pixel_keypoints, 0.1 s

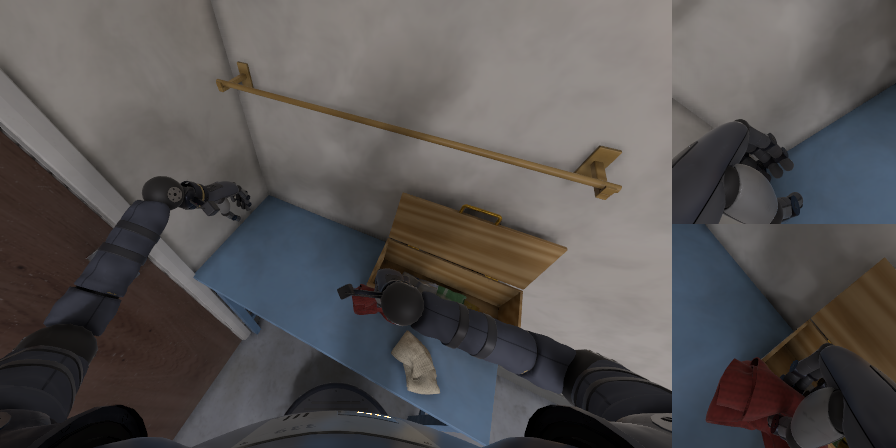R 114 192 659, -2 67 74, 16 -73 67, 13, tips 15 33 124, 21 61 125, 4 61 125, -13 57 122, -28 57 109. L -273 -35 734, 14 54 83, -45 78 -43, 24, tips 15 -27 124, 21 -66 125, 4 -66 126, -13 -66 122, -28 -69 109. Base. Head 0 52. Camera 836, 0 -61 -79

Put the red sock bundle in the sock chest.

R557561506548604511549594498t502513496i500492498m500498499r500498499l500500500 L384439500399491497411470502t500501501i500500500m500500500r500500500l500500500 B500500500
